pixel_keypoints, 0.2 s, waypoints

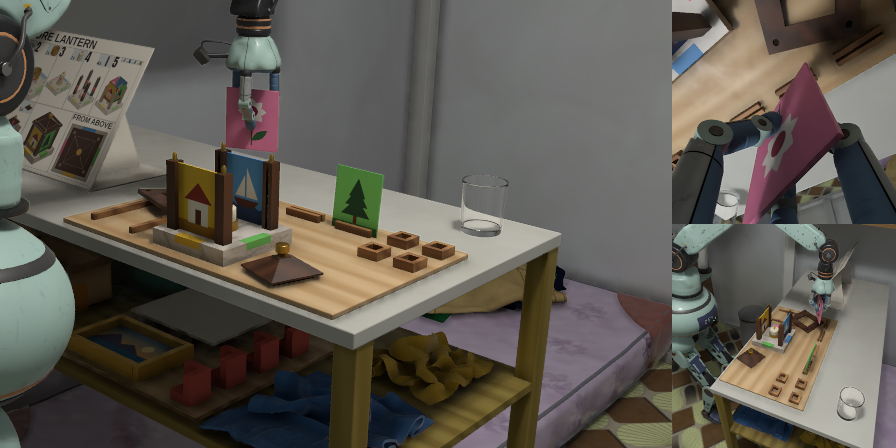R -145 -179 1685, -4 95 31, 23 -29 93, 0, tips 0 -9 145, 5 3 145, -5 3 145. Base. Camera 1298, 4 -95 -30

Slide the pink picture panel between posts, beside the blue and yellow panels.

R414223488411332476415323500t500529479i466480465m533480464 B500500500
